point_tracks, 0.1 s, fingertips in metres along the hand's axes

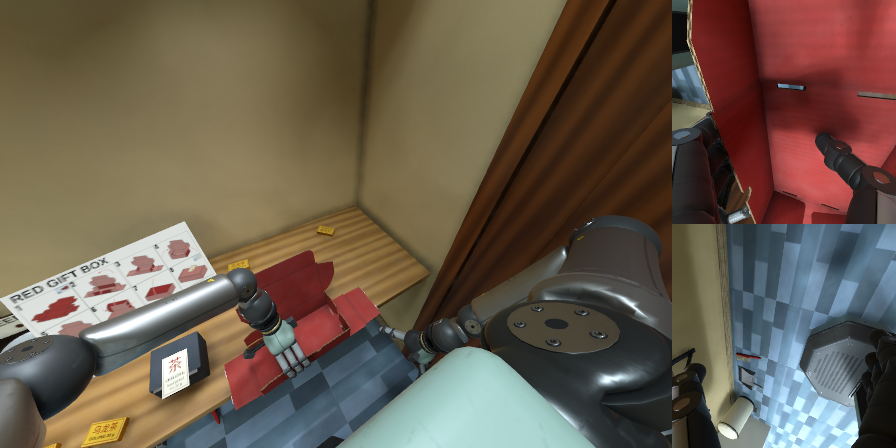R 212 417 759, -30 59 75, 68 68 -26, 126, tips 0 -88 137, 23 87 139, 0 87 138, -23 87 138. L -119 383 681, 33 80 51, -44 -35 83, 67, tips 0 42 144, 23 -44 146, 0 -43 147, -23 -43 147. Base. Camera 1548, 0 -75 -66
0: (421.1, 343.1, 0.669)
1: (383.4, 332.6, 0.778)
2: (417.2, 369.6, 0.740)
3 thumb: (0.000, -0.088, 0.137)
4 index: (0.023, 0.087, 0.139)
5 middle: (0.000, 0.087, 0.138)
6 ring: (-0.023, 0.087, 0.138)
10: (275.8, 330.6, 0.620)
11: (290.2, 342.2, 0.717)
12: (298.9, 366.5, 0.645)
13 thumb: (0.000, 0.042, 0.144)
14 index: (0.023, -0.044, 0.146)
15 middle: (0.000, -0.043, 0.147)
16 ring: (-0.023, -0.043, 0.147)
base: (0.000, 0.000, 0.000)

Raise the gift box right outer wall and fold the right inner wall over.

0: (415.8, 344.7, 0.697)
1: (379.8, 331.7, 0.807)
2: (410.9, 367.3, 0.775)
3 thumb: (0.000, -0.089, 0.138)
5 middle: (0.000, 0.087, 0.139)
6 ring: (-0.023, 0.088, 0.138)
10: (276.7, 332.6, 0.626)
11: (291.5, 344.9, 0.721)
12: (300.0, 369.4, 0.645)
13 thumb: (0.000, 0.045, 0.145)
14 index: (0.023, -0.042, 0.146)
15 middle: (0.000, -0.042, 0.147)
16 ring: (-0.023, -0.042, 0.147)
base: (0.000, 0.000, -0.001)
